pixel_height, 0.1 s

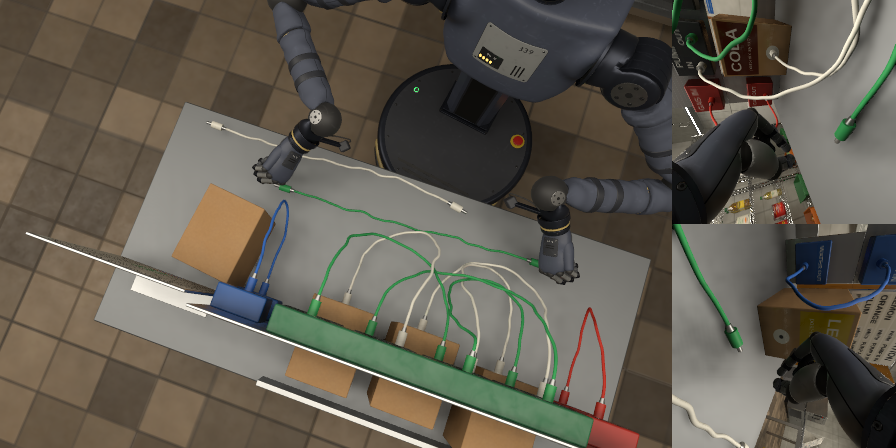R -202 1261 345, -72 67 18, -24 0 -97, 0, tips 15 38 124, 16 56 125, 6 44 74, -10 40 66, -21 39 59. L 501 1257 99, 67 68 -30, 39 1 92, 0, tips 15 -38 124, 16 -56 125, 6 -44 74, -10 -40 66, -21 -39 59. Base. Camera 1345, -2 99 16, 100 2 0

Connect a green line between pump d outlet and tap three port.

R269173079500506500500t500500500i500500500m500500500r500500500l500500500 L560264080500494498500t500500500i500500500m500500500r500500500l499500500 B500500500
